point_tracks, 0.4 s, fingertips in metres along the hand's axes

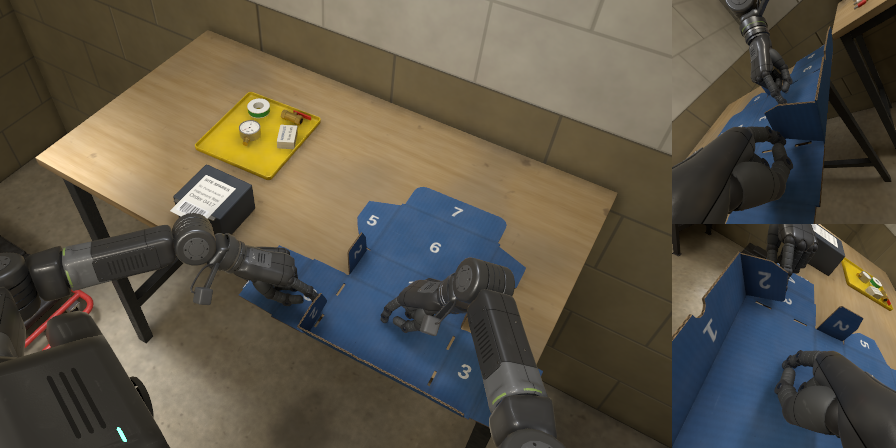R 143 195 1130, 3 75 66, -70 -46 54, 0, tips 33 78 95, 29 109 121, 5 40 64, -10 38 59, -22 38 54. L -91 142 1174, 23 62 75, -97 15 18, 0, tips 32 -78 94, 29 -109 122, 6 -40 64, -10 -37 59, -22 -37 55. Base. Camera 1870, 0 -64 -77
0: (419.2, 286.4, 1.050)
1: (419.3, 335.0, 1.124)
2: (410.6, 328.9, 1.135)
3 thumb: (0.033, 0.078, 0.095)
4 index: (0.029, 0.109, 0.121)
5 middle: (0.005, 0.040, 0.064)
6 ring: (-0.010, 0.038, 0.059)
7 little: (-0.022, 0.038, 0.054)
10: (265.9, 262.2, 1.085)
11: (281.0, 300.1, 1.176)
12: (291.3, 298.7, 1.173)
13 thumb: (0.032, -0.078, 0.094)
14 index: (0.029, -0.109, 0.122)
15 middle: (0.006, -0.040, 0.064)
16 ring: (-0.010, -0.037, 0.059)
17 little: (-0.022, -0.037, 0.055)
base: (0.000, 0.000, 0.000)

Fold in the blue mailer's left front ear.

0: (416.3, 290.5, 1.060)
1: (419.2, 340.1, 1.131)
2: (410.5, 334.3, 1.142)
3 thumb: (0.032, 0.078, 0.095)
4 index: (0.030, 0.104, 0.123)
10: (300.4, 268.3, 1.071)
11: (306.8, 307.8, 1.161)
12: (316.1, 311.3, 1.153)
14 index: (0.029, -0.111, 0.121)
15 middle: (0.006, -0.041, 0.064)
17 little: (-0.022, -0.037, 0.056)
